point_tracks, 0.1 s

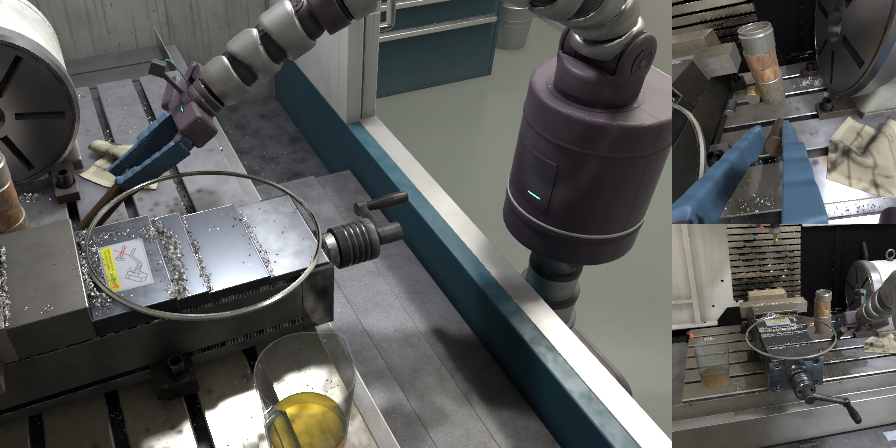R -370 -88 1168, -76 64 12, -39 -60 70, 31. Camera 784, 1 -77 -64
0: (171.4, 126.5, 1.154)
1: (122.6, 180.2, 1.150)
2: (117.7, 164.0, 1.186)

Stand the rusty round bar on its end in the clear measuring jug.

0: (156.3, 119.9, 1.136)
1: (105.1, 172.1, 1.133)
2: (101.3, 159.3, 1.161)
